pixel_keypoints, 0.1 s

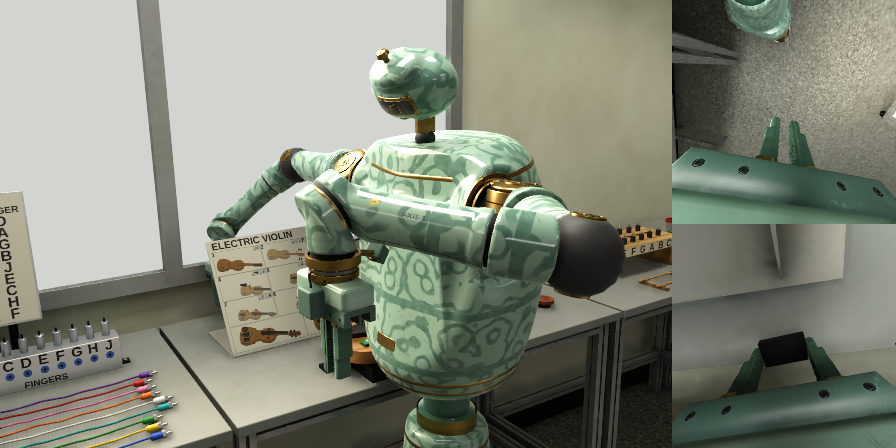R -308 216 1853, 3 97 24, -82 16 -55, 57. L 2 182 833, 4 97 23, 55 18 -82, 13. Base. Camera 684, -3 -97 -23

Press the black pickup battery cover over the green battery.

R389532495402589494381596497 L497577500 B500500500
